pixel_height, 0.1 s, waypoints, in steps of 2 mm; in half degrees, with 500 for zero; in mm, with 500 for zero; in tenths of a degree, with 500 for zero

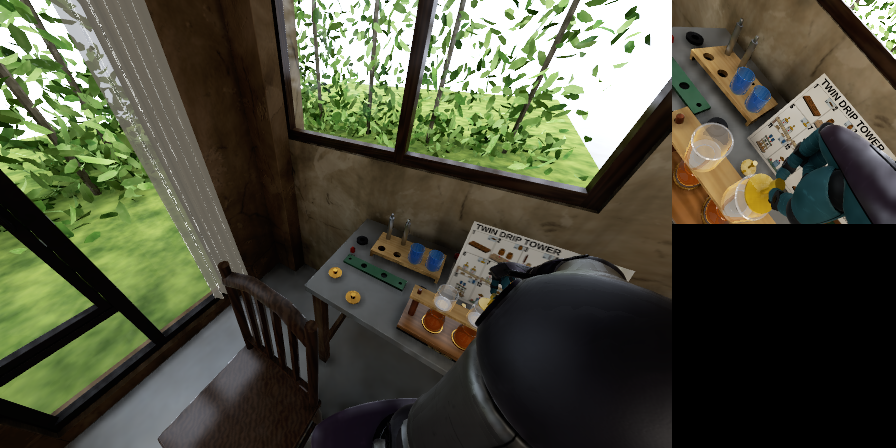R 406 493 336, 0 100 0, 24 0 97, 2, tips 15 36 124, 16 60 125, 7 45 63, -10 42 56, -22 41 51. Base. Camera 1529, 0 62 79, 100 0 0

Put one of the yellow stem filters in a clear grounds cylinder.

R487305494500500499498t500508498i501492498m500500500r500500500l501499501 B500500500
